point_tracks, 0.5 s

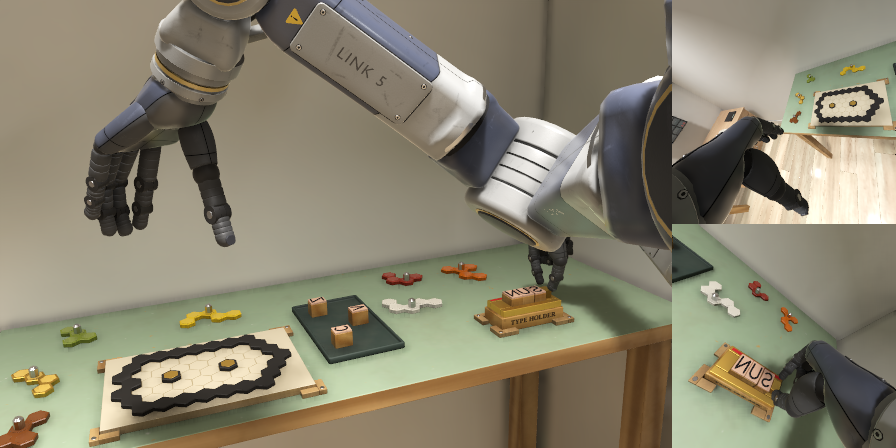R 362 96 1035, 4 96 27, -30 -25 92, 8, tips 16 31 124, 16 64 126, 7 43 68, -10 41 61, -21 40 55. L -144 1 542, 5 96 27, 83 11 -54, 96, tips 15 12 123, 21 -106 124, 4 -106 125, -13 -107 122, -28 -104 102. Base. Camera 1322, -5 -96 -27
0: (549.2, 211.7, 1.002)
1: (550.6, 281.8, 1.022)
2: (540.5, 276.4, 1.048)
3: (0.016, 0.031, 0.124)
4: (0.016, 0.064, 0.126)
5: (0.007, 0.043, 0.068)
6: (-0.010, 0.041, 0.061)
7: (-0.021, 0.040, 0.055)
10: (157.3, 88.4, 0.509)
11: (222.3, 231.9, 0.510)
12: (133.5, 218.0, 0.573)
13: (0.015, 0.012, 0.123)
14: (0.021, -0.106, 0.124)
15: (0.004, -0.106, 0.125)
16: (-0.013, -0.107, 0.122)
17: (-0.028, -0.104, 0.102)
base: (0.000, 0.000, 0.000)

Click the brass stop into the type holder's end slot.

0: (548.2, 211.0, 1.002)
1: (548.6, 280.4, 1.026)
2: (541.4, 276.5, 1.044)
3: (0.015, 0.038, 0.124)
4: (0.017, 0.052, 0.125)
5: (0.006, 0.044, 0.075)
6: (-0.010, 0.040, 0.066)
7: (-0.021, 0.039, 0.059)
10: (157.1, 88.4, 0.509)
11: (222.3, 231.9, 0.510)
12: (133.4, 218.1, 0.573)
